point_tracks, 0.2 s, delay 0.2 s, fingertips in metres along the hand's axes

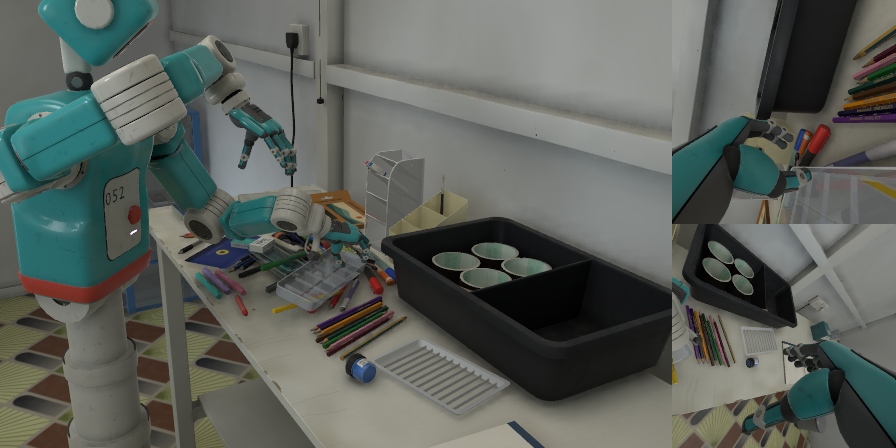R -100 -84 967, 0 94 34, 96 10 -27, 63, tips 10 -8 81, 14 69 82, 3 70 83, -8 70 80, -19 69 68. L 30 65 1205, 19 74 64, -95 30 -7, 29, tips 10 -12 82, 15 -50 83, 4 -50 83, -7 -26 43, -14 -26 39. Camera 541, 0 -94 -34
0: (263.2, 80.8, 0.927)
1: (239.5, 162.8, 0.978)
2: (293.1, 167.2, 0.956)
3 thumb: (0.010, -0.008, 0.081)
4 index: (0.014, 0.069, 0.082)
5 middle: (0.003, 0.070, 0.083)
6 ring: (-0.008, 0.070, 0.080)
7 little: (-0.019, 0.069, 0.068)
10: (339.3, 208.3, 1.128)
11: (338.7, 263.0, 1.203)
12: (364.4, 254.9, 1.206)
13 thumb: (0.010, -0.012, 0.082)
14 index: (0.015, -0.050, 0.083)
15 middle: (0.004, -0.050, 0.083)
16 ring: (-0.007, -0.026, 0.043)
17 little: (-0.014, -0.026, 0.039)

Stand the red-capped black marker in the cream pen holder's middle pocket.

0: (262.9, 80.8, 0.926)
1: (239.4, 162.8, 0.979)
2: (293.0, 167.1, 0.956)
10: (348.8, 222.9, 1.135)
11: (347.7, 276.3, 1.211)
12: (373.2, 268.2, 1.214)
15 middle: (0.004, -0.050, 0.082)
17 little: (-0.014, -0.026, 0.038)
